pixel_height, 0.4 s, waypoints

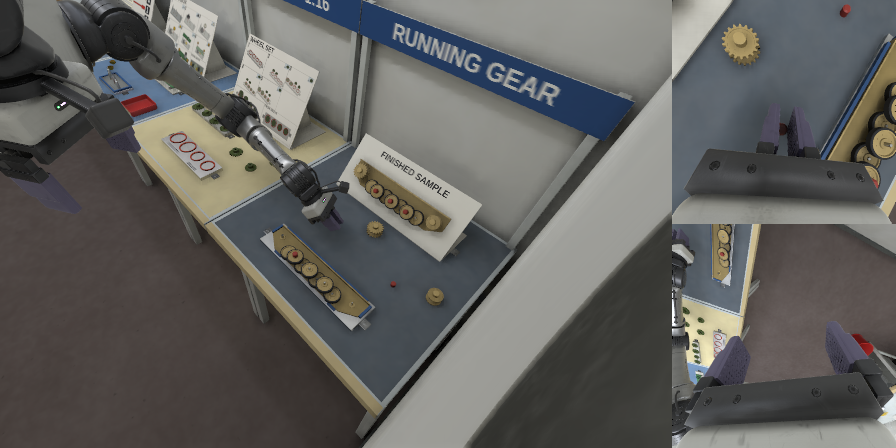R -268 262 295, 6 100 3, -26 5 -97, 94. L 35 733 626, 61 75 -24, -37 1 -93, 14. Base. Camera 799, 4 76 65, 100 -5 0

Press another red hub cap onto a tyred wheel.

R091167537 L320245082499525500486 B500500500
